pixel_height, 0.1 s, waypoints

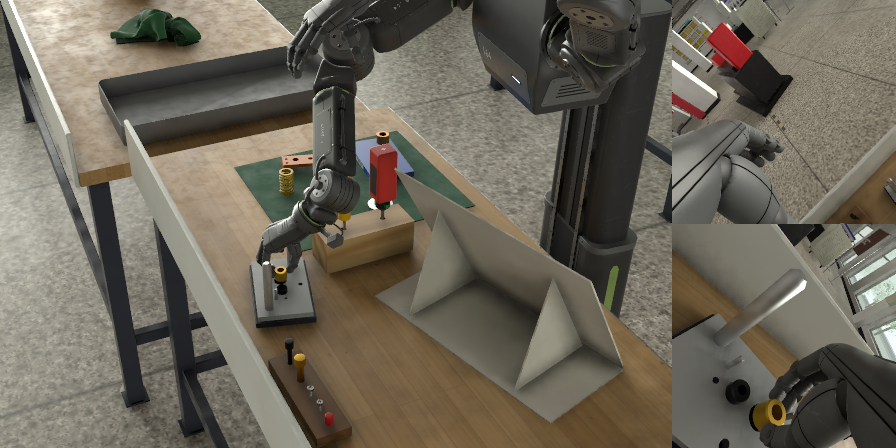R -113 1047 1392, -6 98 17, -99 -3 -15, 19, tips 13 22 104, 21 54 106, 5 53 105, -8 34 52, -18 33 47. L -18 567 1254, 0 100 0, 95 0 31, 81, tips 13 10 103, 18 -89 104, 3 -90 105, -11 -90 102, -24 -88 86. Base. Camera 1093, 0 56 83, 100 1 0

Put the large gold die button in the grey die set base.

R279268046500500500486t501504499i499498499m500499499r500500500l500500501 L326061526500500500500 B500500500
